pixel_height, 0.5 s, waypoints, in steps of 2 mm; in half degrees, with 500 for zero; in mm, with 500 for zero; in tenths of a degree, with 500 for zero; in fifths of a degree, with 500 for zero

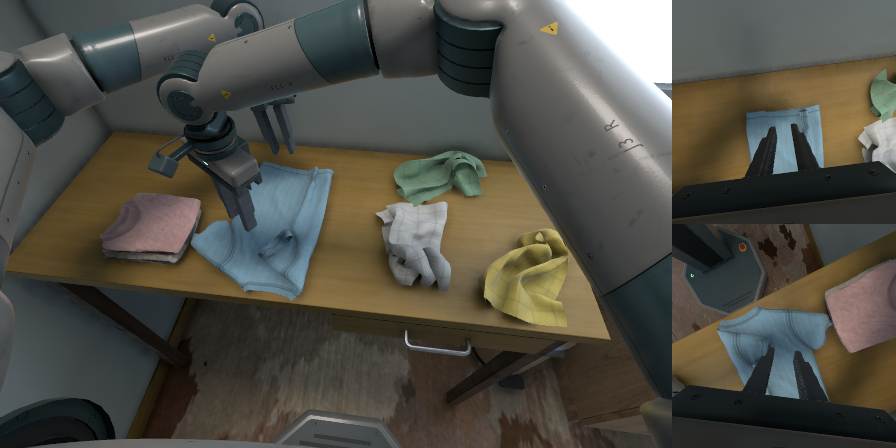R -180 483 384, -1 100 0, -76 -1 65, 36. L -121 482 582, 16 99 -2, 98 -16 -12, 27. Base. Head 7 53. Camera 1414, 0 80 60, 100 1 0

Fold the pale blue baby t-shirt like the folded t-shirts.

R238216464500500499500 L280146464500500499500 B509552500 E500500
